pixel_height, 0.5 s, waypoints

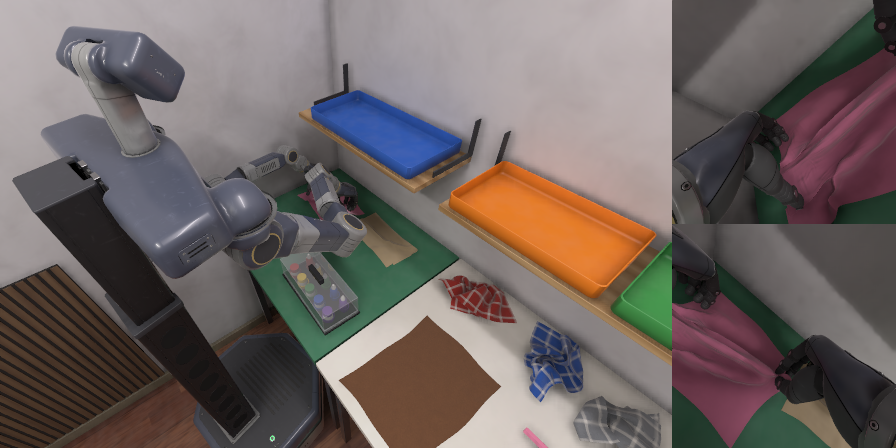R -19 860 987, 0 100 0, 76 0 65, 0, tips 16 42 123, 21 55 125, 4 54 125, -12 50 122, -28 52 110. L -117 901 1155, 1 100 1, -86 2 -52, 75, tips 9 14 122, 21 -76 125, 4 -76 125, -13 -75 122, -27 -77 110. Base. Camera 915, -4 69 72, 100 6 0

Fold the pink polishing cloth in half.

R343205055t501514494i499491497m500496498r500501500l500500500 L319188014500500501496t501498501i500501500m500501500r500500500l500500500 B500500500
